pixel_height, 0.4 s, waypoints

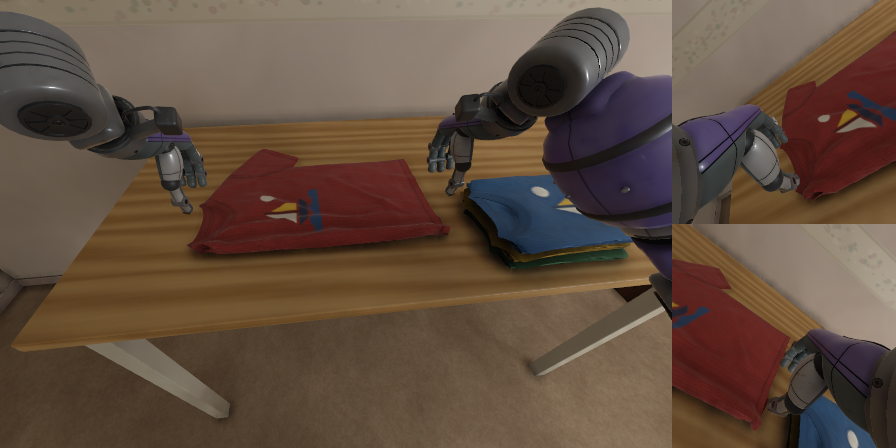R 187 263 382, 0 100 0, -12 0 99, 52, tips 15 13 124, 21 80 125, 4 80 125, -12 81 122. L -233 262 335, 0 100 0, 11 0 -99, 51, tips 14 -14 124, 21 -80 125, 3 -80 125, -12 -81 122. Base. Head -6 45. Camera 375, 0 71 71, 100 0 0

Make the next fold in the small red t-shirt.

R442175112500500500501t500500500i500499500m500499500r500500500 L191191113499500500501t500500500i500500500m500501500r500500500 B547492500
